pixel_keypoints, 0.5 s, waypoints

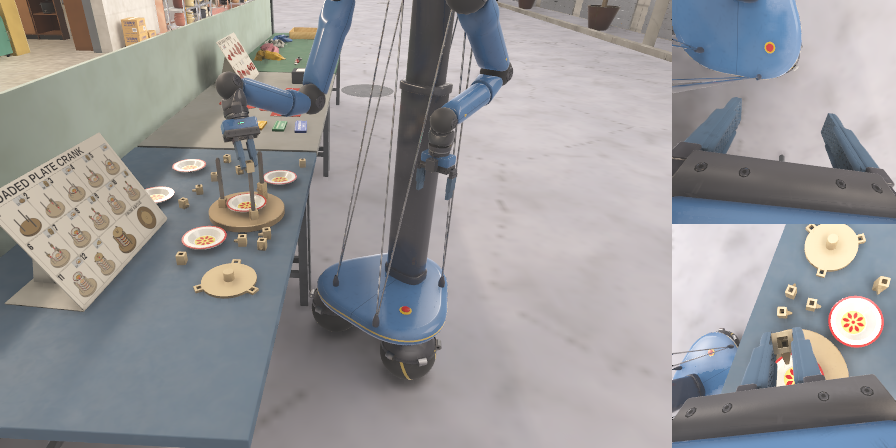R -241 -168 1256, 24 97 -3, -90 22 -39, 22. L 308 -106 1426, -1 87 50, 73 35 -58, 94. Base. Camera 681, 1 -87 -50

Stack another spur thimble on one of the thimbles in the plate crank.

R405391534421449533409453536 L601395500 B500500500
